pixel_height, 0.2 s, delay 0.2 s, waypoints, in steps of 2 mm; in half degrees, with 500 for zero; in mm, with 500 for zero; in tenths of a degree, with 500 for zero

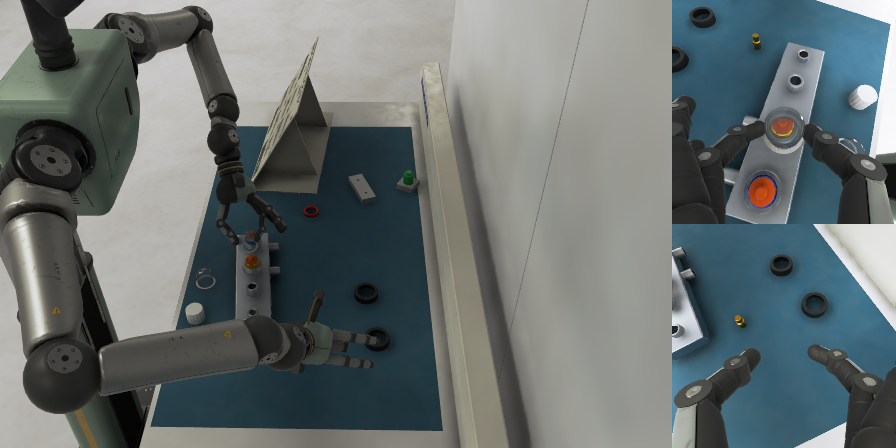R -39 1054 867, 26 71 66, 93 -1 -36, 46, tips 0 -32 144, 23 102 129, 0 31 146, -23 102 129. L -224 1078 1193, 23 68 -70, -95 0 -32, 34, tips 0 27 145, 23 -86 141, 0 -25 146, -23 -87 140. Base. Camera 2095, -1 66 75, 100 1 0

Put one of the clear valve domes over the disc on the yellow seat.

R322337521500499500501t500499500i500500500m500501500r500500500 L248244502500500500486t500495499m500506498r500500500 B500500500
